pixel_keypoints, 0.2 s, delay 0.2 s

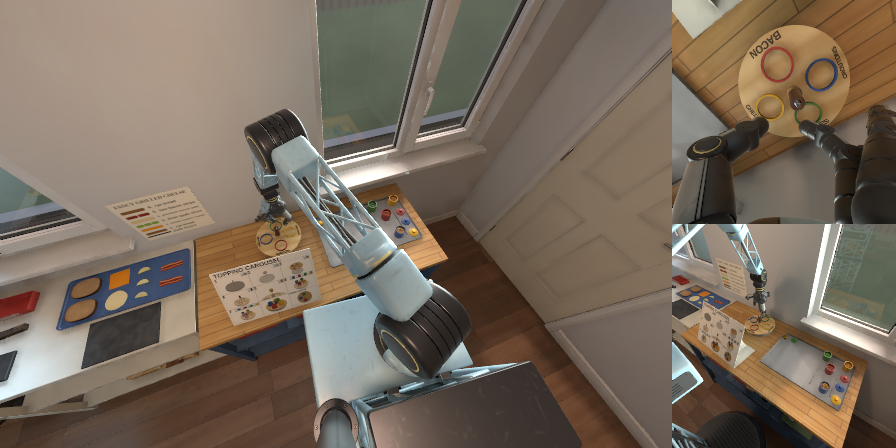R -293 -17 1208, -1 55 83, -96 -23 14, 40, tips 0 -33 176, 30 112 168, 0 30 178, -30 113 167. Base. Camera 1168, 0 -56 -83

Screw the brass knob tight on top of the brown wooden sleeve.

R451468522461488528447493512t500498500i500512491m500502500r500511490 B500500500
